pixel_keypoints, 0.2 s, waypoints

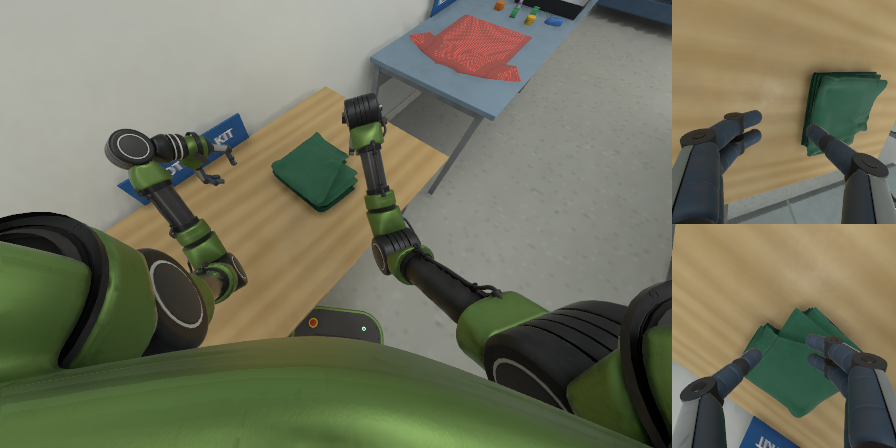R 64 -278 763, 0 24 97, -3 97 -24, 48, tips 0 -33 145, 12 32 147, -12 33 146. L -341 -166 689, 22 20 96, 65 -76 1, 49, tips 0 33 145, 12 -32 147, -12 -32 146. Base. Camera 773, 0 -45 -89

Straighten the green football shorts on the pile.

R526346465523368472522399467i500500500m500500500 L357389500t500500500i500499499m500500500 B500500500
